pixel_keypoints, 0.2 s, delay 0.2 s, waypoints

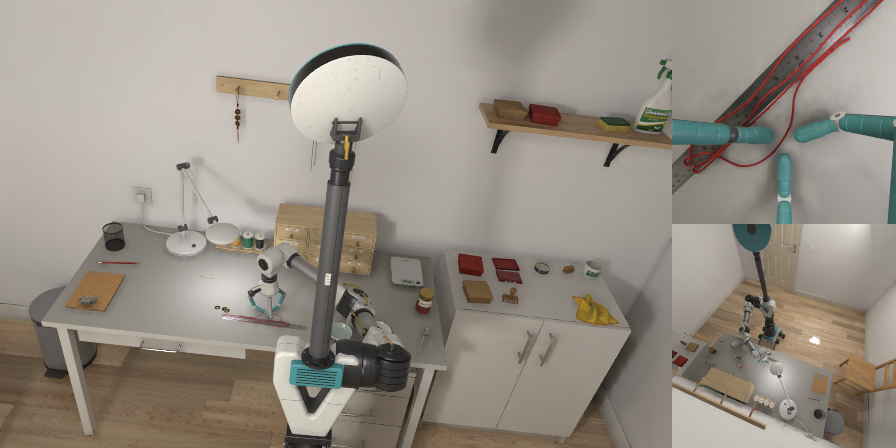R -272 371 2121, -11 82 56, -20 -57 80, 23, tips 0 -17 166, 16 9 167, -16 9 167. Base. Camera 1503, 10 -82 -56

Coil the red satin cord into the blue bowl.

R432606501431644504430635499t500504501i496497501m504497501 B500500500
